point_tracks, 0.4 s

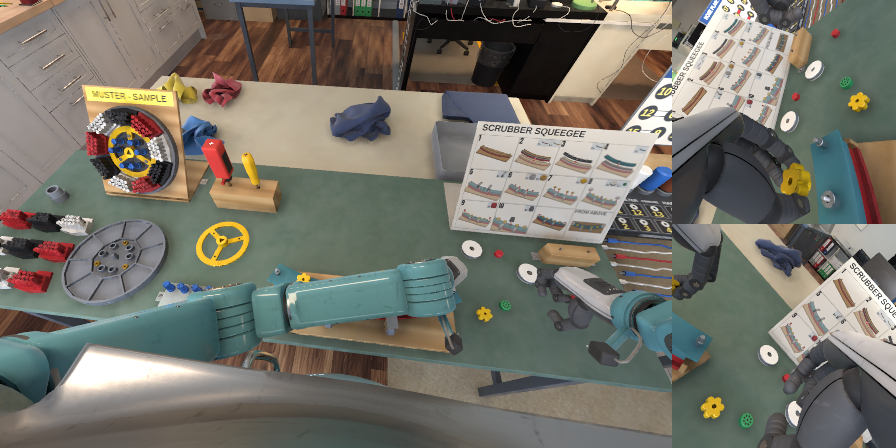R 388 151 514, 0 57 82, -4 -82 57, 13, tips 17 27 106, 17 67 108, 7 44 74. L 199 130 575, -7 45 89, -80 51 -32, 19, tips 15 -29 125, 25 -65 126, 6 -61 124. Base. Camera 682, 0 -58 -82
0: (593.2, 277.8, 0.416)
1: (548.2, 313.4, 0.505)
2: (539.8, 295.8, 0.524)
3: (0.017, 0.027, 0.106)
4: (0.017, 0.067, 0.108)
5: (0.007, 0.044, 0.074)
10: (457.9, 267.8, 0.468)
11: (424.4, 291.1, 0.569)
12: (437.6, 280.0, 0.581)
13: (0.015, -0.029, 0.125)
14: (0.025, -0.065, 0.126)
15: (0.006, -0.061, 0.124)
base: (0.000, 0.000, 0.000)

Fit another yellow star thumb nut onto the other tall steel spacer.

0: (593.1, 277.7, 0.416)
1: (548.1, 313.4, 0.505)
2: (539.7, 295.7, 0.524)
5: (0.007, 0.044, 0.073)
10: (449.5, 270.5, 0.486)
11: (421.0, 290.7, 0.589)
12: (428.8, 283.9, 0.597)
13: (0.017, -0.042, 0.121)
14: (0.023, -0.054, 0.123)
15: (0.006, -0.058, 0.123)
